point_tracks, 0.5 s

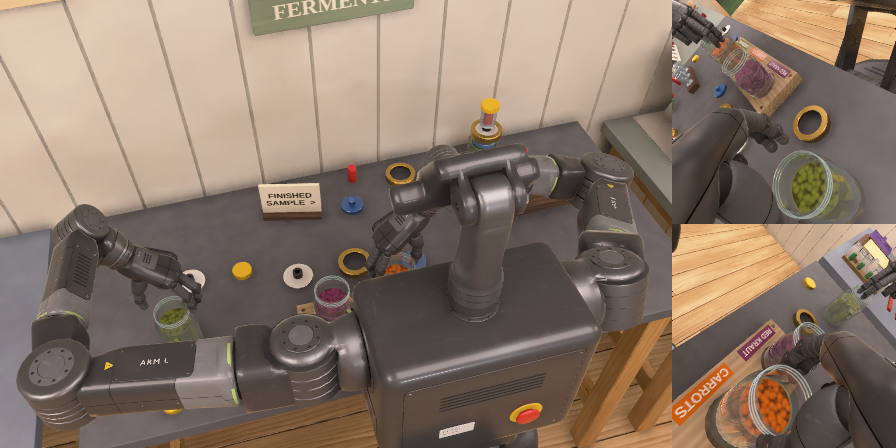R 118 84 1230, 5 66 75, -88 38 -28, 59, tips 15 11 124, 24 85 125, 6 84 125, -10 43 56, -22 42 51. L -317 151 1211, 5 66 75, -100 1 6, 80, tips 15 1 125, 24 -94 125, 7 -94 125, -10 -40 66, -21 -39 60. Base. Camera 1134, -5 -66 -75
0: (397.7, 225.5, 1.140)
1: (413.8, 258.8, 1.241)
2: (378.7, 275.2, 1.219)
3: (0.015, 0.011, 0.124)
4: (0.024, 0.085, 0.125)
5: (0.006, 0.084, 0.125)
6: (-0.010, 0.043, 0.056)
7: (-0.022, 0.042, 0.051)
10: (150.3, 263.6, 1.122)
11: (141.3, 302.9, 1.214)
12: (193.4, 302.7, 1.208)
13: (0.015, 0.001, 0.125)
14: (0.024, -0.094, 0.125)
15: (0.007, -0.094, 0.125)
16: (-0.010, -0.040, 0.066)
17: (-0.021, -0.039, 0.060)
base: (0.000, 0.000, 0.000)

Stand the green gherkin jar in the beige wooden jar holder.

0: (396.8, 225.2, 1.142)
1: (410.3, 259.8, 1.240)
2: (382.0, 273.3, 1.223)
3: (0.017, 0.044, 0.118)
4: (0.021, 0.067, 0.123)
5: (0.006, 0.067, 0.122)
6: (-0.011, 0.043, 0.056)
7: (-0.021, 0.041, 0.051)
10: (152.3, 268.2, 1.131)
11: (143.1, 306.9, 1.223)
12: (195.0, 306.7, 1.217)
15: (0.006, -0.094, 0.125)
17: (-0.022, -0.039, 0.059)
